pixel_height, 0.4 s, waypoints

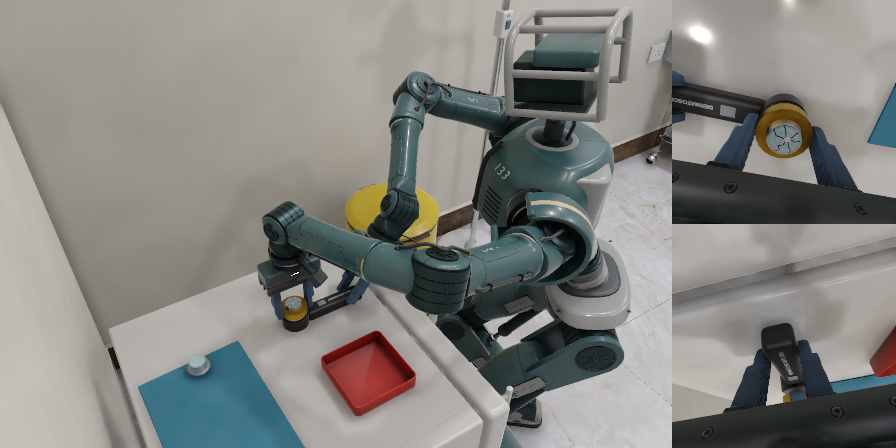R -5 869 863, -51 81 -28, 48 0 -87, 30. L -112 844 804, 0 100 0, -87 0 -49, 53. Base. Camera 892, -2 62 78, 100 3 0

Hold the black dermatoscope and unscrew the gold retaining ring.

R347291024500500500486 L293305048500533500515 B500500500
